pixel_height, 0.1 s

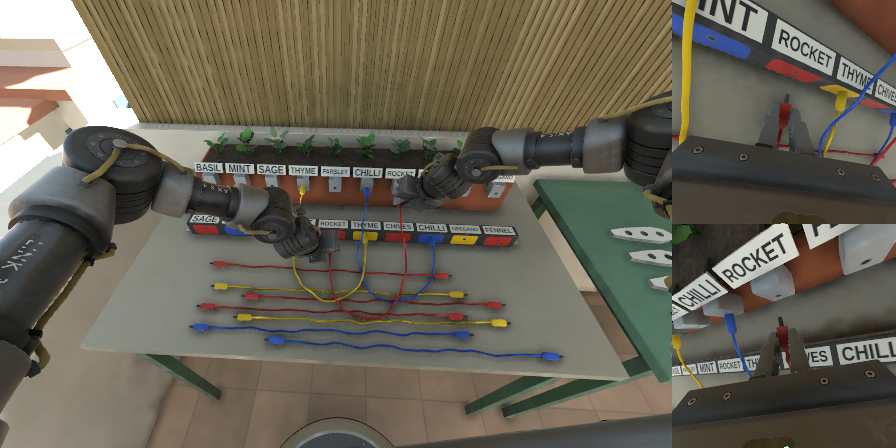R 181 537 561, -28 82 50, 94 34 -4, 13. L -18 614 456, 32 83 47, 94 -34 -4, 14. Base. Camera 651, 0 75 67, 100 0 0

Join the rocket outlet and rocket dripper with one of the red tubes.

R400199113500500500487 L329244038500501500487 B500500500
